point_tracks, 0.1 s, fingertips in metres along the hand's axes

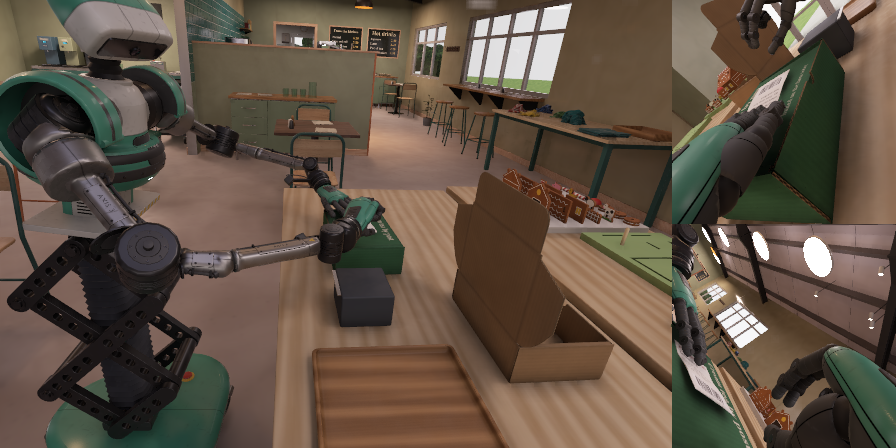R 89 -2 978, 53 29 80, 10 -95 29, 24, tips 15 27 124, 24 67 126, 7 66 125, -10 40 66, -22 40 59. L 0 10 1221, 17 98 11, -56 0 83, 30, tips 55 -104 75, 27 -144 97, 4 -154 101, -18 -145 97, -40 -122 86. Base. Camera 1315, 5 -92 -39
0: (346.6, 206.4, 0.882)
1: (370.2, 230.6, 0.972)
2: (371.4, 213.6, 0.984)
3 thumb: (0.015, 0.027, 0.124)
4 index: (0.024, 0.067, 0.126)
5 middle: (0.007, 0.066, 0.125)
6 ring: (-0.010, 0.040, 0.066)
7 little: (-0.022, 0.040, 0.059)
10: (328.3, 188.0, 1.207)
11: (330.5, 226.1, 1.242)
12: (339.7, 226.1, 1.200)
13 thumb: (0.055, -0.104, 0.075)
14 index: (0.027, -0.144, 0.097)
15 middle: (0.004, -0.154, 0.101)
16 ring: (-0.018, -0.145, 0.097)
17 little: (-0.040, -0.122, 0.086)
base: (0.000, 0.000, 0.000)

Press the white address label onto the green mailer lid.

0: (347.4, 206.8, 0.883)
1: (370.8, 230.9, 0.973)
2: (372.0, 213.9, 0.985)
5 middle: (0.007, 0.067, 0.125)
7 little: (-0.021, 0.040, 0.058)
10: (328.8, 191.5, 1.210)
11: (330.8, 229.2, 1.242)
12: (337.2, 229.8, 1.214)
14 index: (0.027, -0.136, 0.105)
15 middle: (0.003, -0.142, 0.113)
16 ring: (-0.018, -0.139, 0.104)
17 little: (-0.040, -0.122, 0.085)
